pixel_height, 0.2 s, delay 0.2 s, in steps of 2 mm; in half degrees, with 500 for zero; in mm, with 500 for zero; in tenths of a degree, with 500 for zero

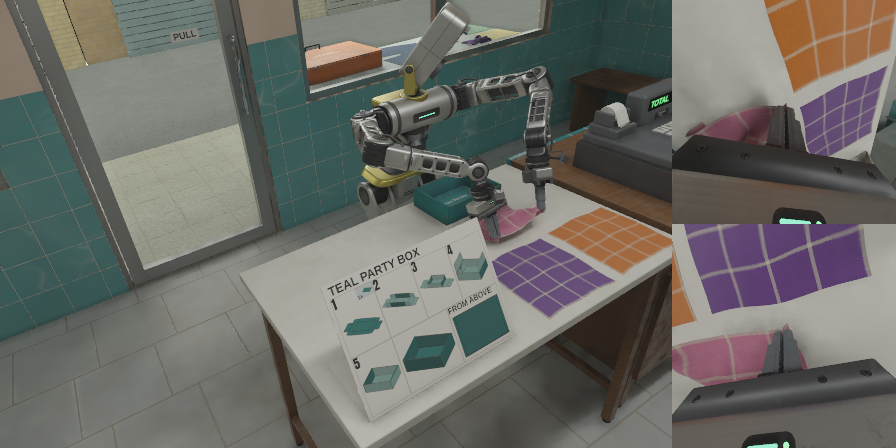R 394 853 1211, 26 94 -23, -85 11 -51, 2. L 553 819 1291, 6 93 -36, -4 -36 -93, 2. Base. Camera 1732, -6 54 84, 99 10 0

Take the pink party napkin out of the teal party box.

R497237435500500501533 L544211449500503499533 B500500500
